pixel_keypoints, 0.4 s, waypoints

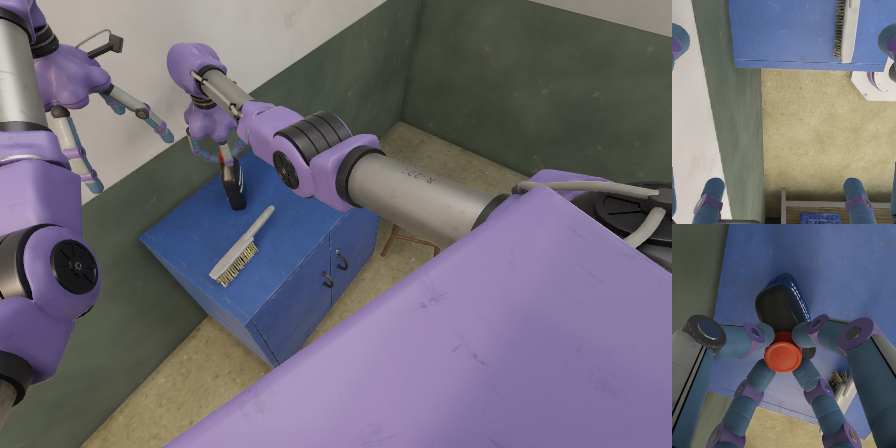R -308 -193 915, -7 49 87, 45 79 -41, 30, tips 0 -26 179, 25 -1 180, 1 24 179, -25 0 179. L -441 -158 639, 0 57 82, 98 -15 10, 195, tips 0 110 179, 110 0 179, 0 -110 179, -110 0 179. Camera 839, 0 -57 -82

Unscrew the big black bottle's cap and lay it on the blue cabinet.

R375337486384382483390394493t500506497i494500498m501493497r506500497 L231293500
